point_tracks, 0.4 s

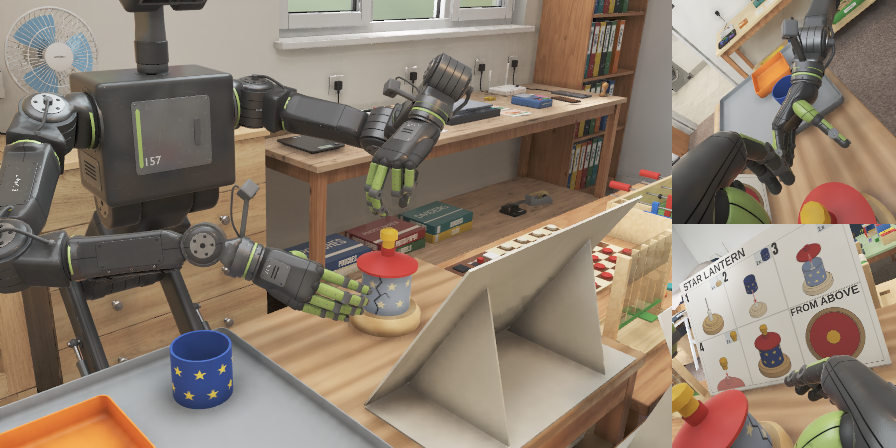R 6 90 1076, 70 22 68, 62 30 -73, 96, tips 15 -12 123, 21 106 124, 4 106 125, -13 107 122, -28 104 102. L 91 -32 1094, -2 94 35, 71 -24 67, 42, tips 15 -18 124, 24 -75 125, 6 -75 125, -10 -40 66, -21 -39 60. Base. Camera 1373, 3 -93 -36
0: (282.8, 266.2, 0.994)
1: (317.4, 266.7, 1.118)
2: (362.4, 292.6, 1.034)
3: (0.015, -0.012, 0.123)
4: (0.021, 0.106, 0.124)
5: (0.004, 0.106, 0.125)
6: (-0.013, 0.107, 0.122)
7: (-0.028, 0.104, 0.102)
10: (394.7, 130.8, 1.052)
11: (402.9, 199.1, 1.115)
12: (378.2, 207.3, 1.074)
13: (0.015, -0.018, 0.124)
14: (0.024, -0.075, 0.125)
15: (0.006, -0.075, 0.125)
16: (-0.010, -0.040, 0.066)
17: (-0.021, -0.039, 0.060)
base: (0.000, 0.000, 0.000)

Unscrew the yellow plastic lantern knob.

0: (303.2, 280.0, 1.027)
1: (336.2, 276.1, 1.151)
2: (381.1, 301.8, 1.066)
10: (393.5, 147.7, 1.062)
11: (402.1, 214.7, 1.124)
12: (376.3, 222.9, 1.085)
15: (0.006, -0.074, 0.125)
16: (-0.010, -0.040, 0.065)
